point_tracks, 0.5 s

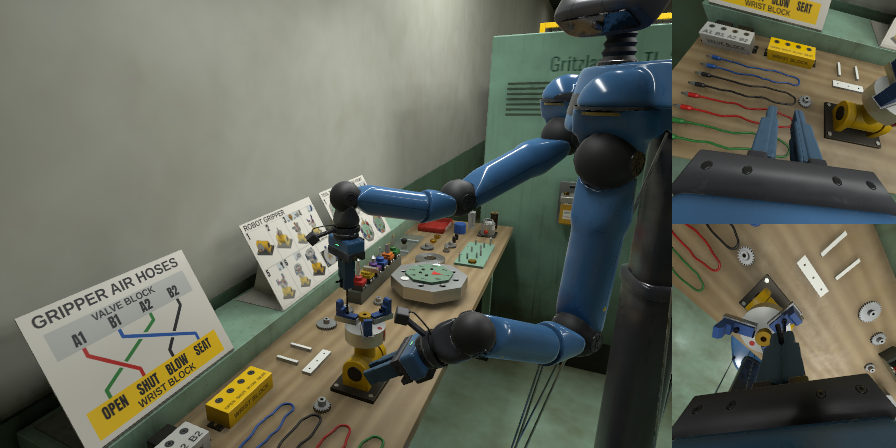R 27 149 1143, 2 96 28, -53 -23 82, 4. L 77 294 897, -73 46 51, 43 -27 86, 20. Base. Camera 1542, -3 -96 -29
0: (344.9, 236.8, 1.109)
1: (348.4, 283.6, 1.133)
2: (343.1, 280.3, 1.153)
10: (423.5, 351.6, 0.836)
11: (377.1, 365.5, 0.915)
12: (370.0, 376.6, 0.880)
base: (0.000, 0.000, 0.000)

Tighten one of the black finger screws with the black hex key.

0: (344.5, 234.6, 1.106)
1: (349.6, 280.0, 1.138)
2: (341.8, 279.5, 1.143)
10: (423.3, 351.7, 0.837)
11: (376.9, 365.5, 0.915)
12: (369.8, 376.6, 0.881)
